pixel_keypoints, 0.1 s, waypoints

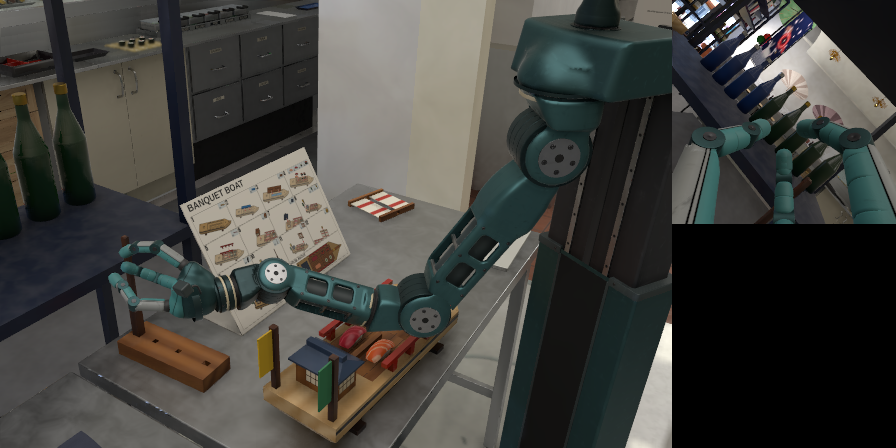R -345 71 1036, -94 -34 1, 27 -73 63, 32, tips 0 -25 152, 21 12 152, -20 12 152. Base. Camera 831, 2 -89 -46

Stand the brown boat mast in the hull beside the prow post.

R364603572301589607322567614t500499501i502501501m498501501 B500500500
